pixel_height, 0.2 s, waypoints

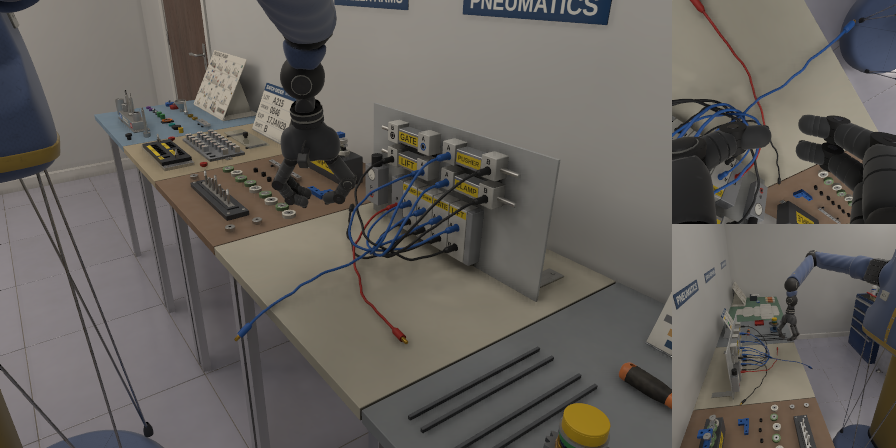R -50 425 990, 4 98 22, -98 0 19, 26, tips 0 -25 159, 15 24 160, -15 24 160. Base. Camera 639, -1 43 90, 100 3 0

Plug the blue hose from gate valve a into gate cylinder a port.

R306217187503481500499t500500500i500501500m500500500
